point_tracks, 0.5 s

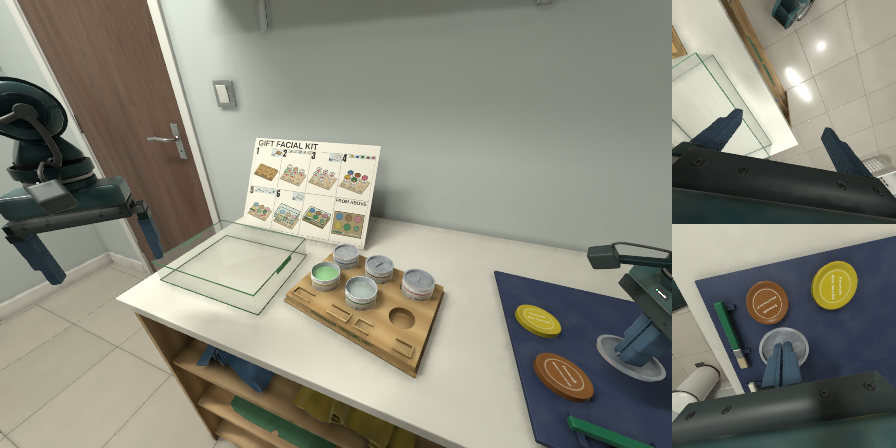R 412 179 325, 0 87 50, 35 -47 81, 1. L -346 57 357, 0 87 49, -87 24 -43, 110. Base. Camera 400, 0 -87 -49
0: (697.9, 289.7, 0.264)
1: (636.3, 359.2, 0.316)
2: (626.1, 345.3, 0.333)
10: (64.7, 185.9, 0.299)
11: (49.7, 274.4, 0.330)
12: (159.6, 248.3, 0.385)
base: (0.000, 0.000, 0.000)

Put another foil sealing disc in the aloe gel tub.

0: (540.3, 244.8, 0.313)
1: (510.5, 311.4, 0.365)
2: (505.0, 301.4, 0.382)
10: (64.9, 185.8, 0.299)
11: (49.9, 274.4, 0.330)
12: (159.7, 248.2, 0.385)
